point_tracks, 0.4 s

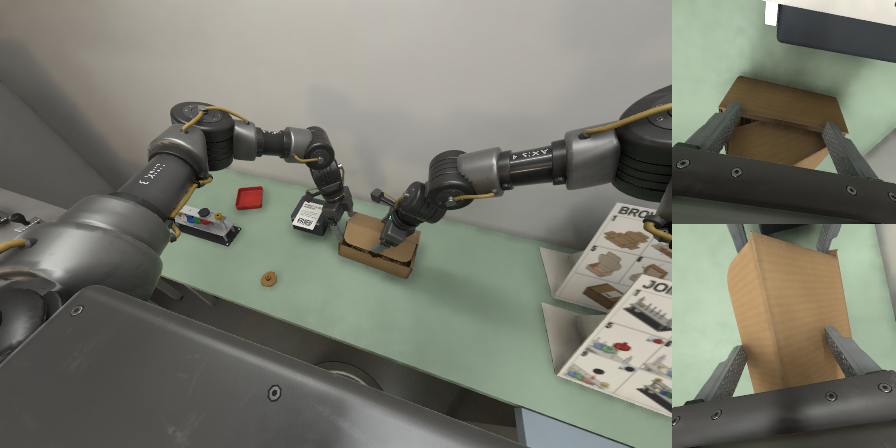R 131 31 655, -26 36 90, 38 -81 44, 91. L 32 2 745, 29 69 67, 39 -72 58, 95. Base. Camera 664, 0 -63 -78
0: (401.0, 217.9, 0.548)
1: (373.9, 250.0, 0.631)
2: (385.0, 218.4, 0.679)
10: (334.0, 195.9, 0.665)
11: (350.5, 211.8, 0.778)
12: (338.0, 236.7, 0.712)
base: (0.000, 0.000, 0.000)

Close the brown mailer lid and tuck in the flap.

0: (400.3, 218.9, 0.573)
1: (374.4, 249.5, 0.657)
2: (385.1, 219.0, 0.705)
10: (334.1, 198.4, 0.671)
11: (350.1, 213.7, 0.784)
12: (337.8, 238.6, 0.718)
